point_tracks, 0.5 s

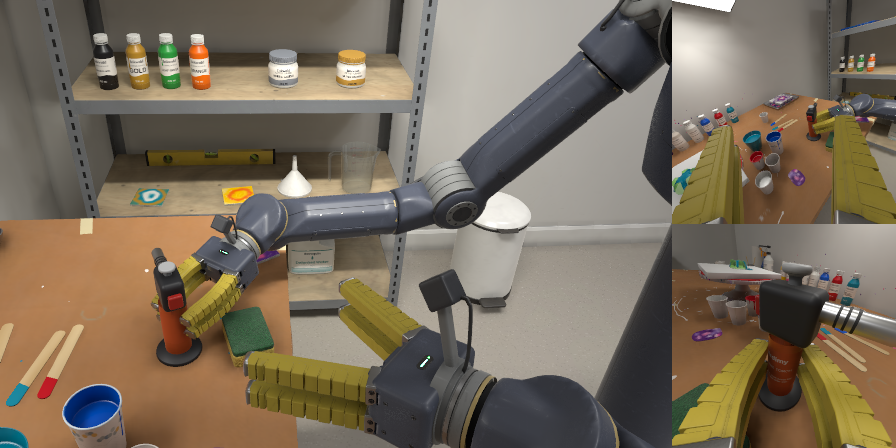R -245 145 876, -51 62 -59, -86 -32 41, 37. L -34 100 534, -82 -26 51, 58 -36 73, 110. Camera 686, 4 -83 -56
0: (223.2, 265.7, 0.947)
1: (187.5, 325.7, 0.864)
2: (159.7, 311.2, 0.887)
10: (412.9, 383.8, 0.473)
11: (338.1, 299.0, 0.582)
12: (249.7, 369.6, 0.486)

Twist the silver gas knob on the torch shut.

0: (221.8, 256.8, 0.936)
1: (183.7, 316.1, 0.857)
2: (159.8, 303.5, 0.875)
10: (400.2, 352.0, 0.487)
11: (320.8, 276.8, 0.590)
12: (244.5, 353.9, 0.503)
